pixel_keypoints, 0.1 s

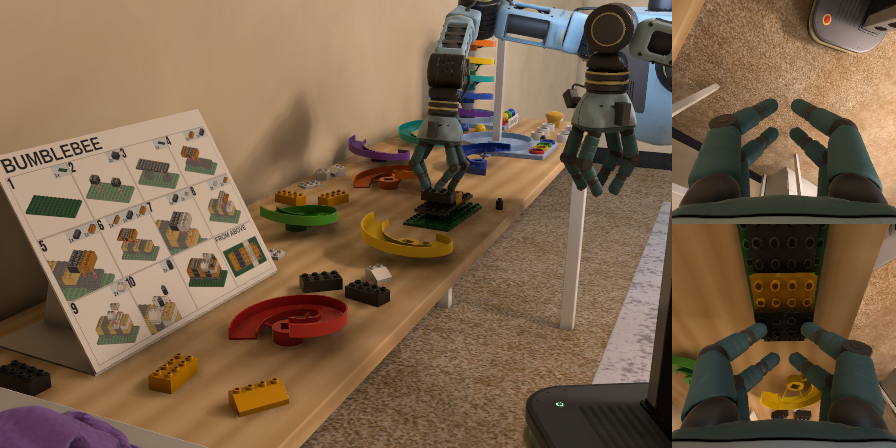R 198 -80 1634, -7 98 16, 87 14 -47, 35, tips 19 -25 131, 19 26 131, -19 13 129, -19 -13 129. L 382 -60 1202, 1 95 30, 94 -11 31, 13, tips 18 15 131, 19 -14 131, -19 -14 131, -19 14 131. Base. Camera 492, 0 -95 -30

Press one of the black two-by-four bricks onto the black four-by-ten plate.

R604353502589441500607445504t500506499i500490498m500500500r500500500 L766315500769436500749439499t500500500i500500499m500500499r500500500 B500500500
